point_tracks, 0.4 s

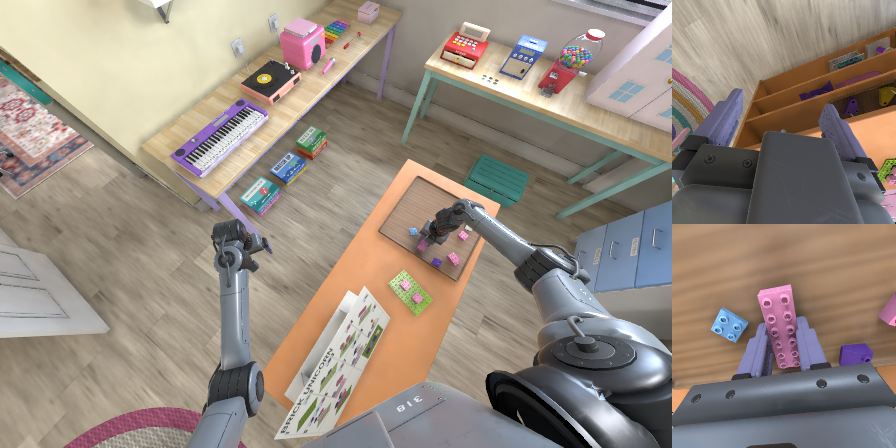R 393 73 981, 0 41 91, 82 53 -23, 31. L -286 110 796, 0 40 92, 92 -36 16, 94. Base. Camera 1732, 0 -40 -91
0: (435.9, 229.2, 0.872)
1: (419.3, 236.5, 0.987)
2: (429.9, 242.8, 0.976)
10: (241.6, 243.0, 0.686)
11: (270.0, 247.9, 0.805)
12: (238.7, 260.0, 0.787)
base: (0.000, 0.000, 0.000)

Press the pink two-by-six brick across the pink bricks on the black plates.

0: (436.7, 229.4, 0.863)
1: (423.0, 238.7, 0.975)
2: (427.3, 241.1, 0.970)
10: (241.6, 243.1, 0.686)
11: (270.0, 248.0, 0.805)
12: (238.6, 260.1, 0.787)
